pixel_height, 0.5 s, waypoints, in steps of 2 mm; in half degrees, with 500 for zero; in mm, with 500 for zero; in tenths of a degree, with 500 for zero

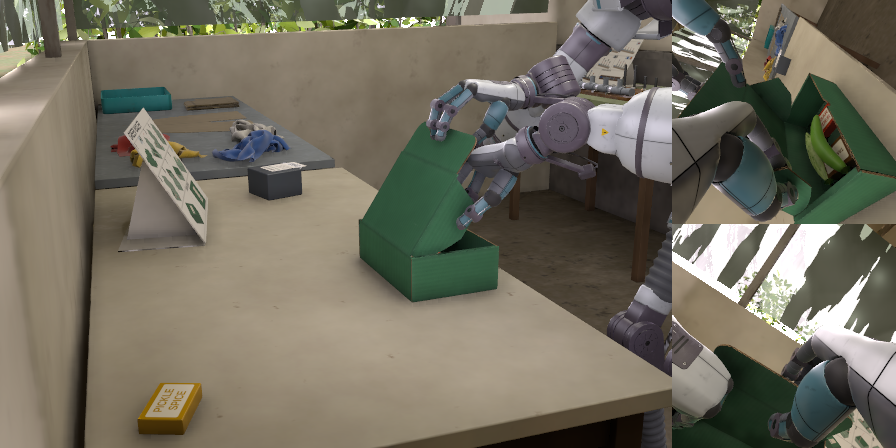R 212 247 1392, -62 76 -21, -72 -65 -23, 35, tips 21 31 153, 29 86 155, 6 86 154. L 206 360 1274, -59 80 -11, 40 17 -90, 0, tips 22 -37 152, 28 -55 152, 6 -59 153. Base. Camera 1285, -1 28 96, 100 3 0

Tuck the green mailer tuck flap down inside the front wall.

R457143515500500500499t500500500i501499500m500499500 L467203472500500500502t500500500i502493502m500498500 B500500500
